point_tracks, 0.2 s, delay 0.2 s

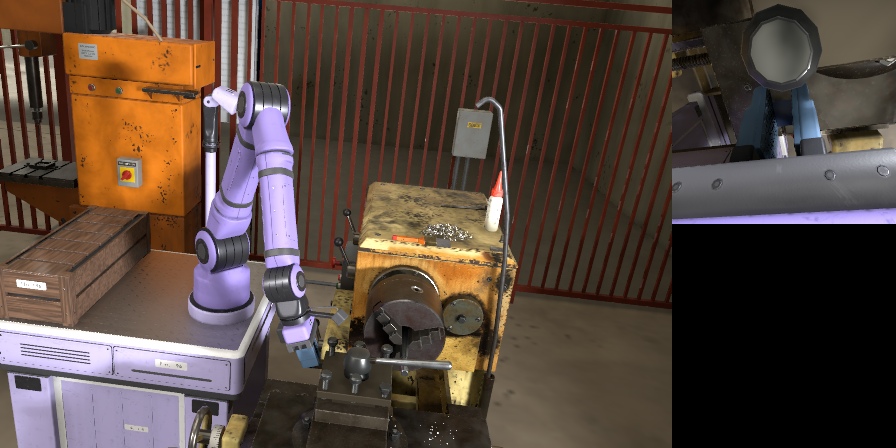R -57 297 1283, 28 91 31, -10 34 -93, 16. Camera 1810, 8 -93 -35
0: (293.1, 310.3, 1.246)
1: (310.5, 352.6, 1.299)
2: (308.3, 361.6, 1.266)

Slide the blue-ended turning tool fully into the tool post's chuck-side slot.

0: (291.9, 313.4, 1.234)
1: (309.3, 358.0, 1.280)
2: (308.0, 363.2, 1.261)
